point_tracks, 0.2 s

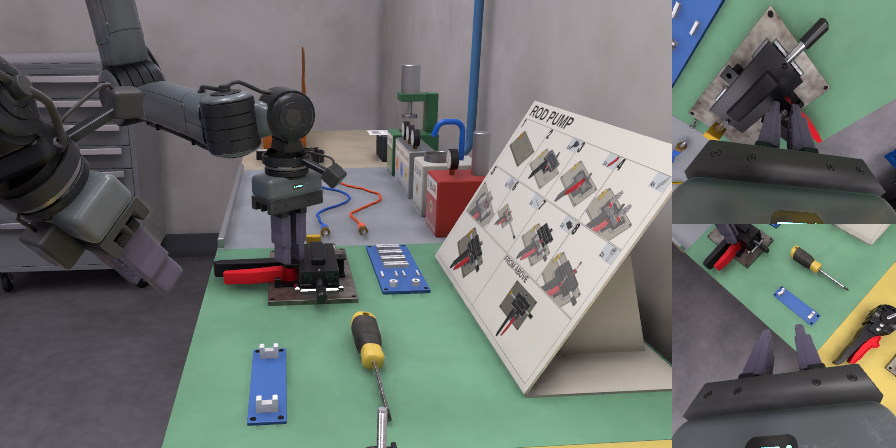R -171 42 583, 37 57 73, 82 17 -55, 32. L -70 43 955, 1 95 31, -75 21 -63, 15. Base. Camera 388, 0 -95 -31
0: (57.7, 189.6, 0.495)
1: (130.2, 263.0, 0.597)
2: (167.3, 275.0, 0.569)
10: (286.0, 173.7, 0.918)
11: (279.1, 254.3, 0.944)
12: (297.5, 248.8, 0.966)
base: (0.000, 0.000, 0.000)

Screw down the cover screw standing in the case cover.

0: (57.8, 189.4, 0.495)
1: (130.3, 262.9, 0.597)
2: (167.5, 274.9, 0.568)
10: (286.1, 173.7, 0.918)
11: (283.2, 253.1, 0.948)
12: (293.7, 249.9, 0.961)
